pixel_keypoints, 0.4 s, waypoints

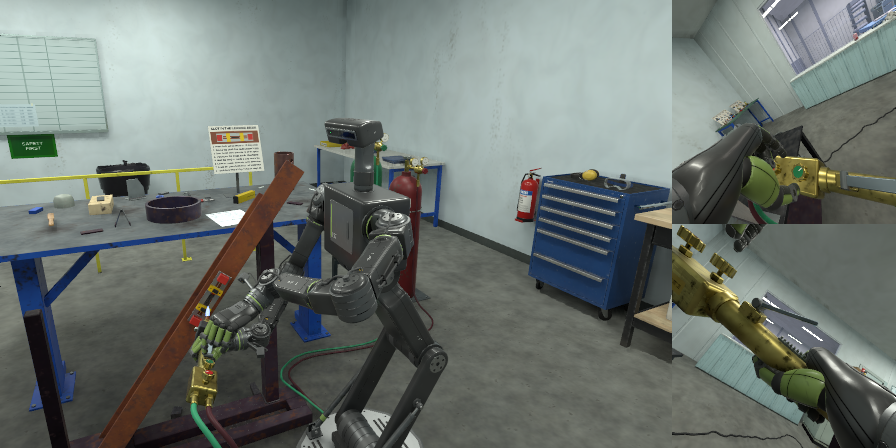R -425 412 1278, -70 67 -24, -52 -71 -48, 0, tips 76 59 100, 20 34 82, 6 28 75, -8 25 73, -19 25 74. L -308 318 1117, -35 93 5, 60 18 78, 25, tips 15 -19 125, 15 -75 126, 6 -43 74, -10 -40 66, -22 -39 59. Base. Camera 1606, 1 -96 -29

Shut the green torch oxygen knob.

R386662499357711498352705499t492521489i500498497m500501496r500500498l502500495 L395620500387683503371685497t500499500i500501500m500500500r500500500l500500500
